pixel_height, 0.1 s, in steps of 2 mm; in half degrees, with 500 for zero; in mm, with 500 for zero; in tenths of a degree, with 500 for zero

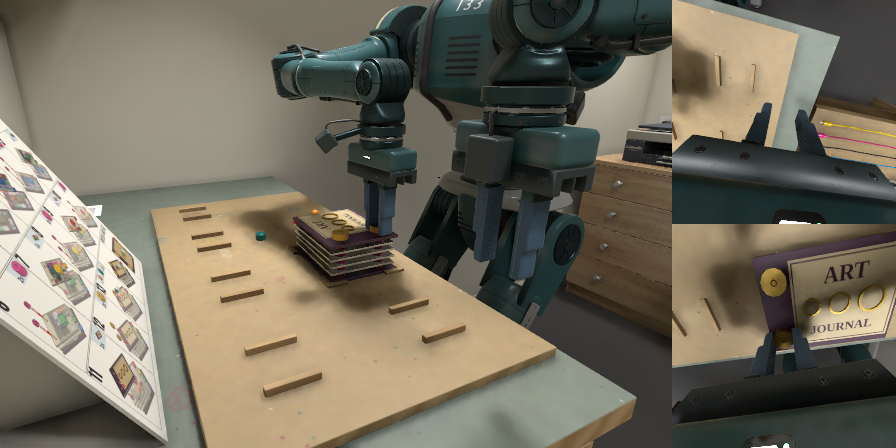R 65 208 606, 0 100 0, -51 0 86, 23. L 156 155 356, 0 100 0, 44 0 -90, 34. Base. Camera 1097, 0 32 95, 100 1 0

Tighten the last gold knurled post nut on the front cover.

R377223444500556501491 L502255471500500500500 B500500500
